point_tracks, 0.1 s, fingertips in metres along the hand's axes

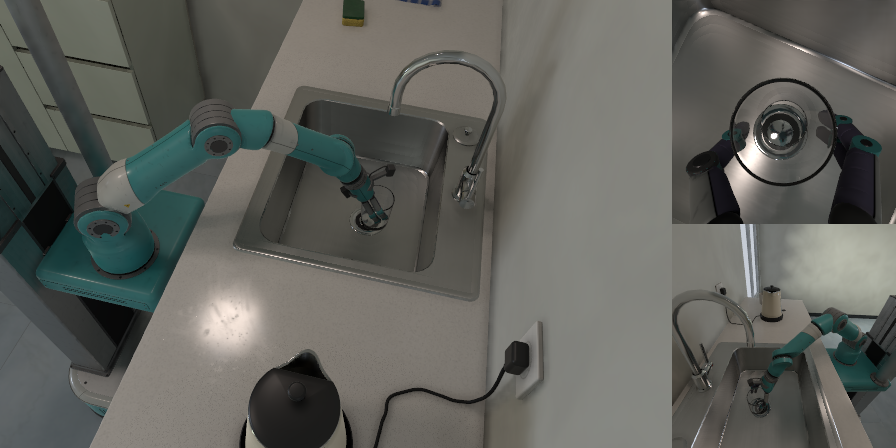R 99 -47 1248, 43 43 79, 25 79 -56, 68, tips 0 -42 122, 10 41 123, -10 40 123. Camera 1791, 5 -59 -81
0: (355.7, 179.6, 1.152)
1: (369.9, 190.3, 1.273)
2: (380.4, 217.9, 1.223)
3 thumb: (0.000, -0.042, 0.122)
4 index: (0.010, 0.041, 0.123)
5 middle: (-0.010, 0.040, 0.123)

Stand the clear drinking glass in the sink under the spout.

0: (355.1, 182.3, 1.159)
1: (370.1, 194.9, 1.275)
2: (378.8, 217.9, 1.234)
3 thumb: (0.000, -0.010, 0.115)
4 index: (0.010, 0.012, 0.118)
5 middle: (-0.010, 0.012, 0.118)
